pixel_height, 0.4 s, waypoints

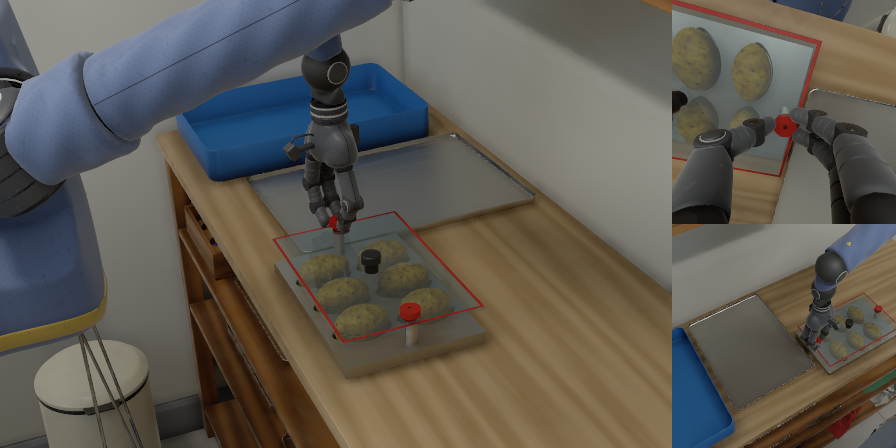R -53 866 1651, 0 100 1, -50 -1 87, 19, tips 0 -22 176, 15 17 177, -15 22 177. Base. Camera 958, -3 47 88, 100 6 0

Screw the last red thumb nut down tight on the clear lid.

R335215091500591500485t500515494i500488495m500486495 B500500500
